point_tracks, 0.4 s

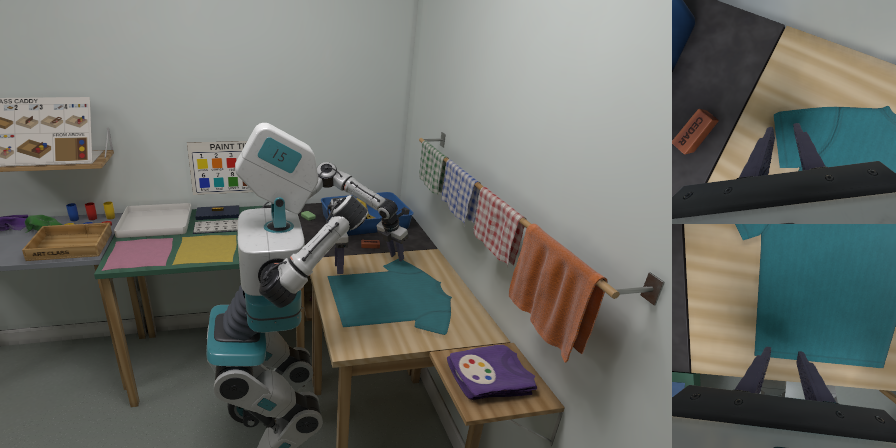R 12 168 1801, 0 90 43, 14 43 -89, 48. L 262 136 1979, 22 75 62, 68 34 -65, 36. Base. Camera 1024, 2 -90 -44
0: (338.4, 238.7, 1.749)
1: (336.9, 261.6, 1.831)
2: (339.5, 270.5, 1.771)
10: (392.1, 234.1, 1.904)
11: (401.3, 257.2, 1.960)
12: (391.2, 252.2, 1.997)
base: (0.000, 0.000, 0.000)

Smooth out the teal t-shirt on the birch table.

0: (337.8, 239.1, 1.754)
1: (336.4, 262.1, 1.834)
2: (338.9, 270.4, 1.778)
10: (392.1, 234.1, 1.904)
11: (401.4, 257.1, 1.961)
12: (391.4, 252.1, 1.997)
